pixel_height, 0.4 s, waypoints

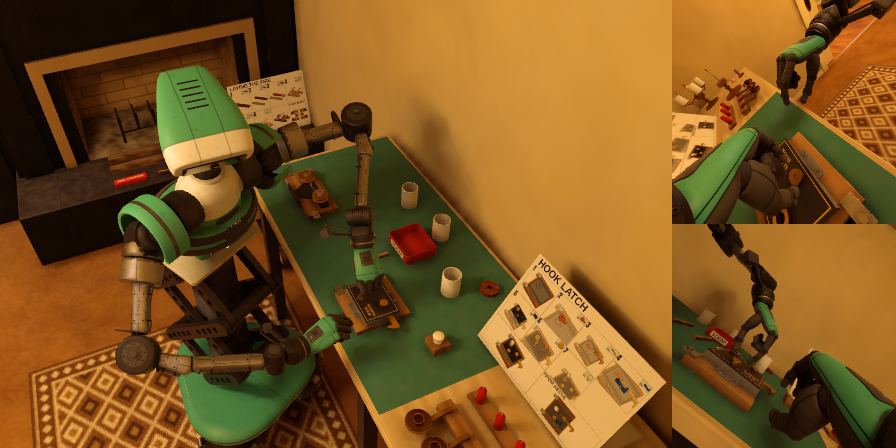R -14 1312 1007, 61 68 39, 57 -73 37, 20, tips 15 22 124, 15 71 125, 6 43 74, -10 40 66, -21 40 59. L 39 1314 1146, -1 100 1, -20 -1 98, 22, tips 15 -21 124, 15 -72 125, 7 -43 74, -10 -40 66, -22 -39 60. Base. Camera 1389, -2 68 74, 100 3 0

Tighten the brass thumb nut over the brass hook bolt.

R343330077500500500499t500501500i500500500m500500499r500500500l499500499 L381294085500479500499t500500500i500500500m500500500r500500500l500500500
